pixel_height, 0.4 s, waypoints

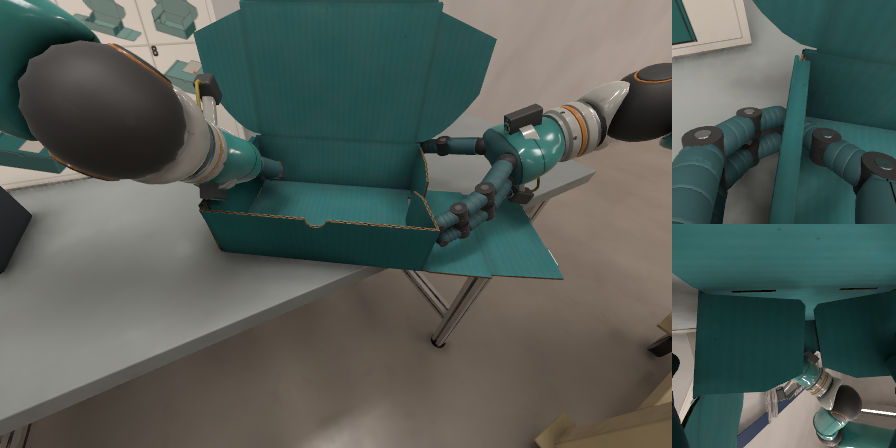R 107 194 275, -91 40 -2, 2 -1 -100, 126, tips 0 -87 138, 12 86 139, -12 85 139. L -125 216 328, 2 66 75, 100 -2 -1, 5, tips 0 15 143, 12 -6 145, -12 -7 145. Base. Head 0 44. Camera 246, 0 70 72, 100 0 0

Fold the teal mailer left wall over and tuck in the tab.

R419182052500500500500t500500500i500500500m500501499 L254184013499500500495t500495499i500505498m500506498 B501500500 E500500
